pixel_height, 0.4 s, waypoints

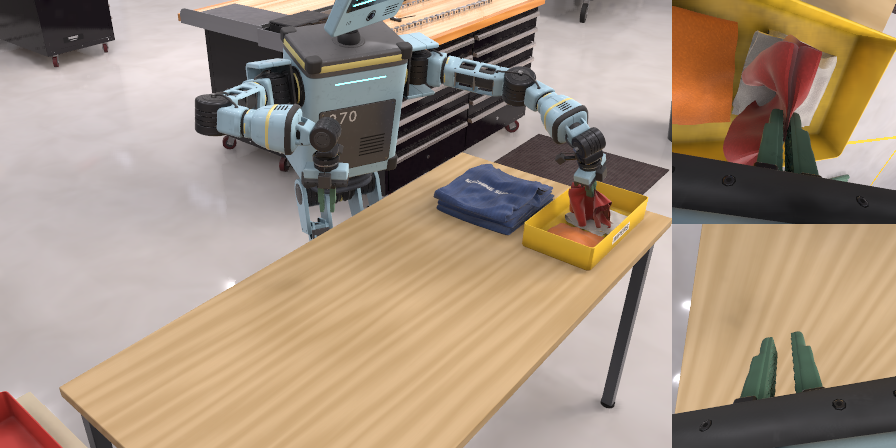R -43 892 1602, -1 100 1, 99 1 -12, 16. L 757 1006 1868, 28 91 29, 61 -41 68, 5. Base. Camera 1138, -1 51 86, 100 2 0

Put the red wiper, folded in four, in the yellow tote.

R326206246 L572219076488501511502 B500500500
